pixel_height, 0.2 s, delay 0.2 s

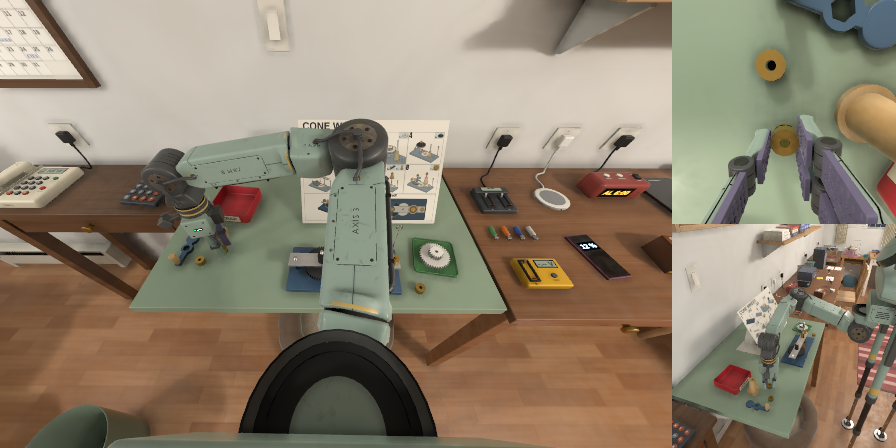R -318 506 358, 1 100 0, -28 0 96, 22. Base. Head 1 49. Camera 543, 0 75 66, 100 0 0

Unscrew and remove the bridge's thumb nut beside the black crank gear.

R221248024500503501494 E500500
